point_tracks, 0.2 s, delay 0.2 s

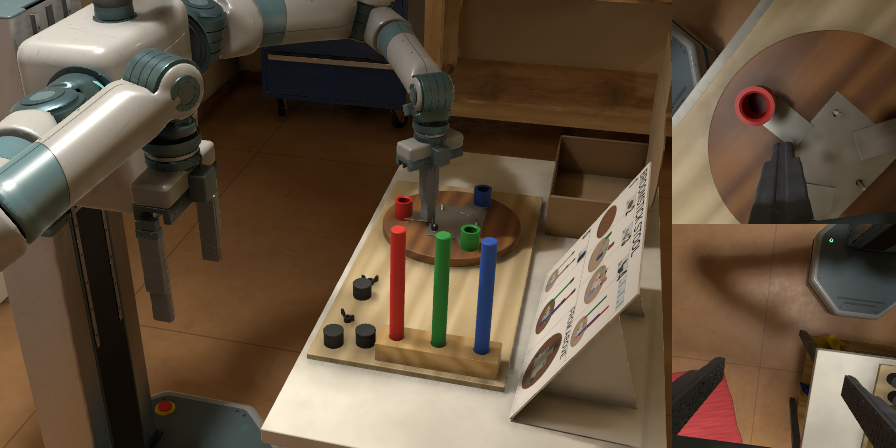R -184 70 1120, 2 87 50, 30 -48 82, 128. L 185 -22 1802, 2 87 49, 85 -28 45, 0. Base. Camera 944, -2 -87 -50
0: (176.8, 194.2, 1.060)
1: (160.6, 312.2, 1.059)
2: (212.0, 248.7, 1.181)
10: (428.7, 158.0, 1.743)
11: (430.9, 210.6, 1.807)
12: (423.0, 213.3, 1.798)
base: (0.000, 0.000, 0.000)

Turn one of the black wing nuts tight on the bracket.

0: (177.6, 194.3, 1.060)
1: (161.2, 312.3, 1.059)
2: (212.5, 248.8, 1.181)
10: (449.9, 164.5, 1.717)
11: (451.4, 217.5, 1.781)
12: (443.4, 220.3, 1.772)
